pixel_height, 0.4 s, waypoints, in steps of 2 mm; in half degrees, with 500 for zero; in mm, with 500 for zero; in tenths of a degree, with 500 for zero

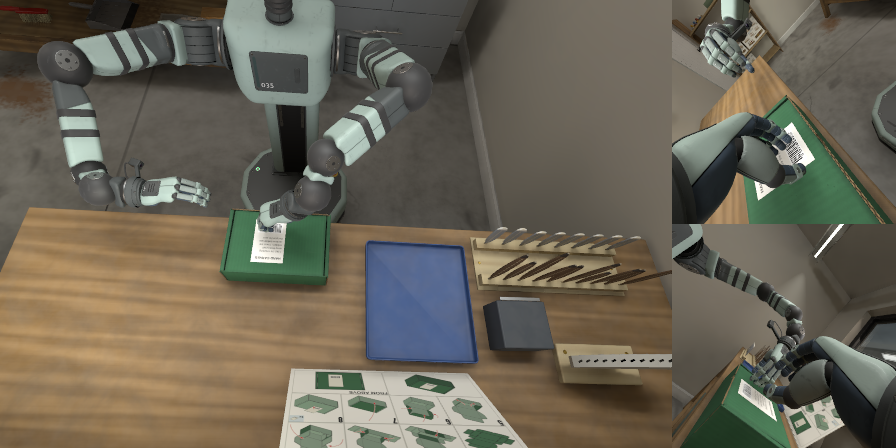R -252 697 371, 75 66 4, 66 -74 -7, 23, tips 13 22 104, 17 57 105, 3 57 105, -11 57 102. L -80 754 347, 11 99 11, 99 -12 5, 31, tips 12 -17 104, 18 -61 105, 3 -61 105, -11 -62 102. Base. Camera 1687, 7 91 41, 100 -7 0

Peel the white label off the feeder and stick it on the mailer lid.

R195194499500500500526t500487500i500514500m501514500r500513500 L304212489500500500518t500509500i500491500m500491500r500491500 B500500500
